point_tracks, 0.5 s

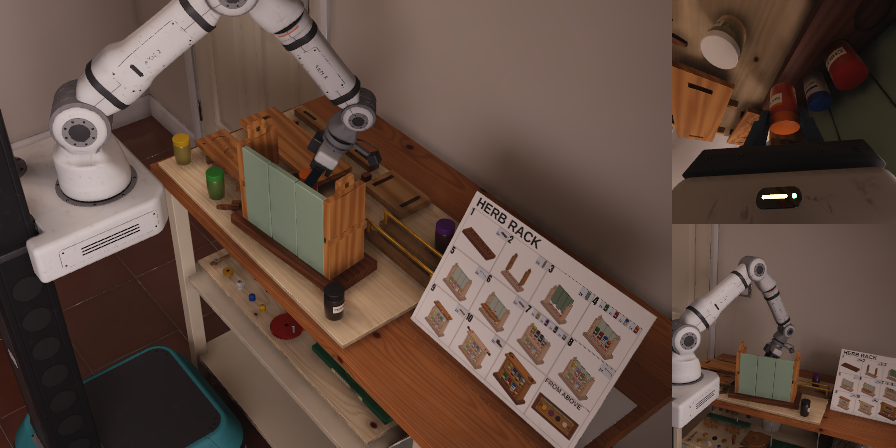R -56 -100 1931, -46 59 66, -26 62 -74, 41. Base. Camera 1310, 0 -76 -65
0: (334.5, 141.8, 1.851)
1: (313.3, 169.6, 1.953)
2: (305.6, 185.8, 1.908)
base: (0.000, 0.000, 0.000)

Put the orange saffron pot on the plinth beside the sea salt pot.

0: (298.8, 155.4, 1.868)
1: (277.6, 185.5, 1.962)
2: (273.1, 199.8, 1.923)
